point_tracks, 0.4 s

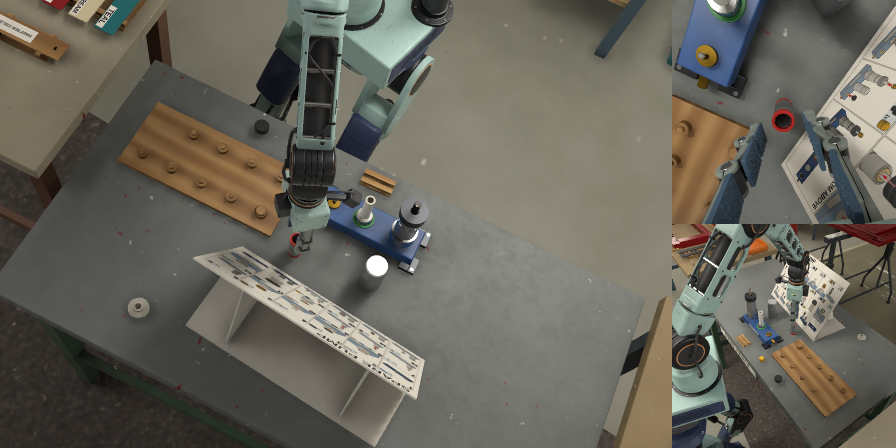R -72 17 1520, -12 39 91, 26 90 -35, 46. Base. Camera 1495, 12 -40 -91
0: (302.7, 205.9, 1.411)
1: (292.8, 216.3, 1.532)
2: (301.4, 247.8, 1.509)
base: (0.000, 0.000, 0.000)

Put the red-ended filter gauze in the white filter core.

0: (301.1, 214.2, 1.444)
1: (291.3, 223.9, 1.565)
2: (300.0, 254.7, 1.542)
